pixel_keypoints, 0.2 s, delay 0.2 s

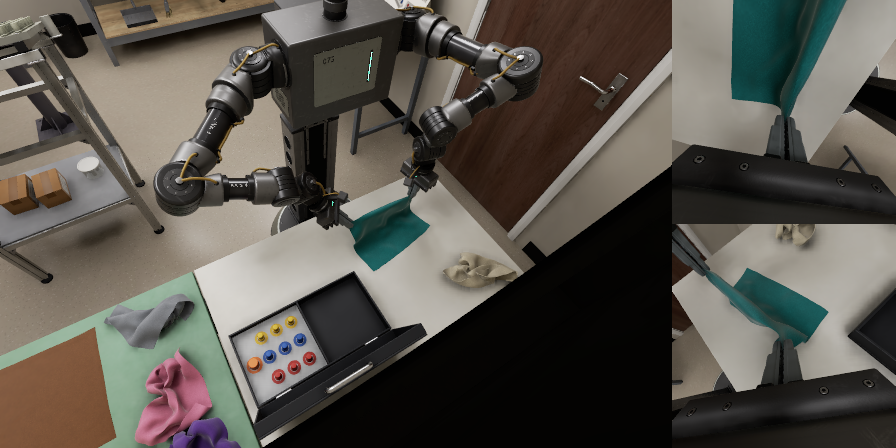R 39 -3 1062, 63 45 63, -4 84 -55, 2. L 254 -104 1154, -5 55 84, -65 -65 39, 2. Base. Camera 1835, 5 -54 -84

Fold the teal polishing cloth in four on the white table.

R487471496511494501511500506 L583416502572449501574452505 B500500500
